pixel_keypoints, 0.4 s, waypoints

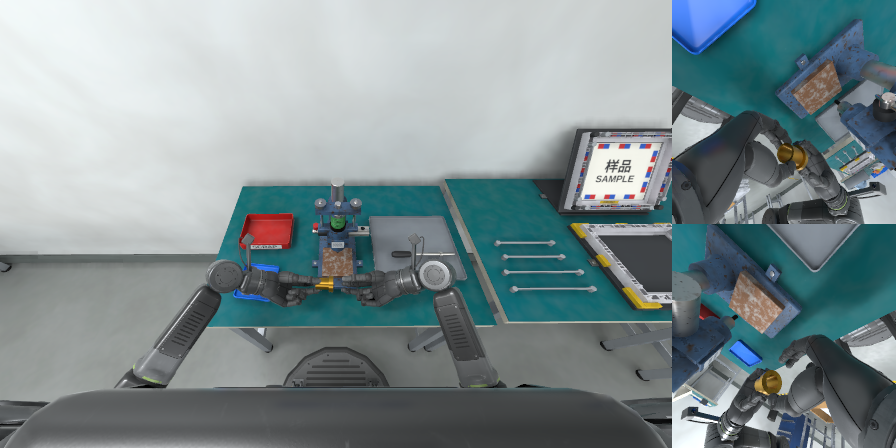R 29 156 591, -100 0 0, 0 54 84, 50, tips 15 15 124, 23 79 125, 6 79 126, -10 40 66, -21 39 59. L -52 156 590, 100 -1 0, 0 -54 -84, 23, tips 14 -28 124, 23 -66 125, 5 -66 125, -10 -43 56, -22 -42 51. Base. Head 0 52. Camera 1444, 0 -61 -79

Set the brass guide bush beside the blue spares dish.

R542589499497581495497594506t500500500i500500500r500500500l500500500 L434586502479584513480589492t502474491i498514496m500513495r500500500l500500500
